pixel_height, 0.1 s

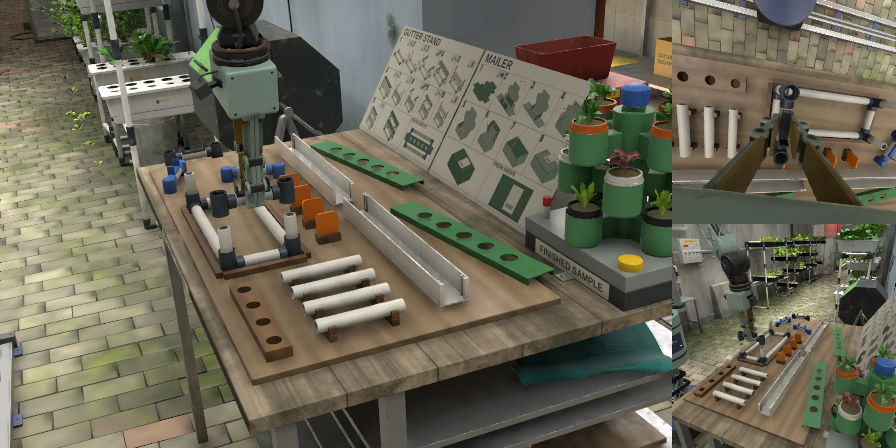R -177 474 1273, -5 99 16, -34 -17 92, 20. Base. Camera 628, -3 39 92, 100 7 0

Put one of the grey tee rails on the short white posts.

R254196144498500499481
